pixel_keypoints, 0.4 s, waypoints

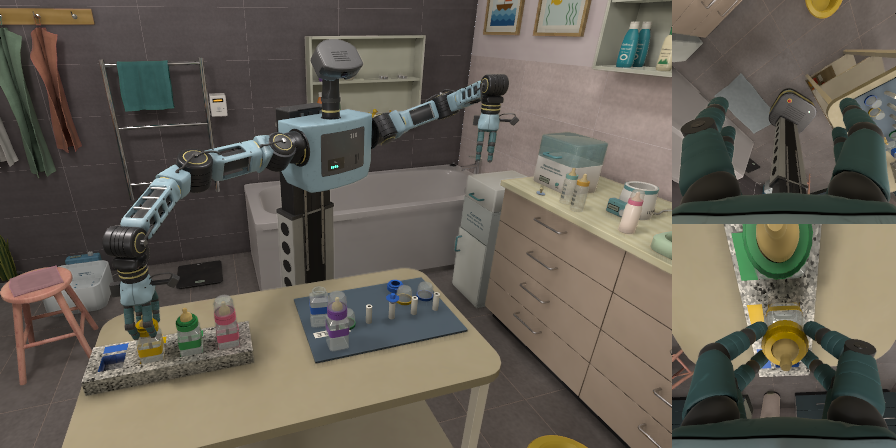R -444 238 985, 0 91 42, 23 41 -88, 36, tips 19 -24 131, 19 28 131, -19 26 131, -19 -25 131. L 505 -243 1435, 0 91 42, -30 40 -86, 112, tips 19 66 131, 19 -66 131, -19 -66 131, -19 66 131. Base. Camera 757, 0 -91 -42

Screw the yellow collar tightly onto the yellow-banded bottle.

R300585498303642493319659505t500491500i500504500m500506500r500492500 L651340499 B500500500
